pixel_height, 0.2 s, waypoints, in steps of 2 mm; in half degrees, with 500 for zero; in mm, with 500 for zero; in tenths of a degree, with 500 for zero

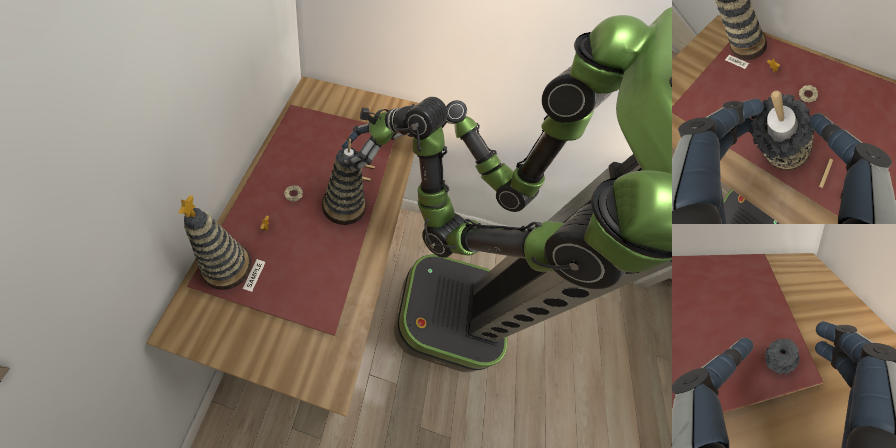R 229 874 948, -73 44 52, 51 -16 85, 66, tips 0 -42 145, 12 41 146, -12 41 147. L 56 682 622, -70 69 -16, -12 11 99, 54, tips 0 37 145, 12 -30 146, -12 -40 147. Base. Camera 1771, 3 86 50, 100 -3 0

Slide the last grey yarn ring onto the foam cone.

R389123449500500500501t500500500i500500500m500500500 L348154542500500500503t500502500i500498500m500498500 B500500500
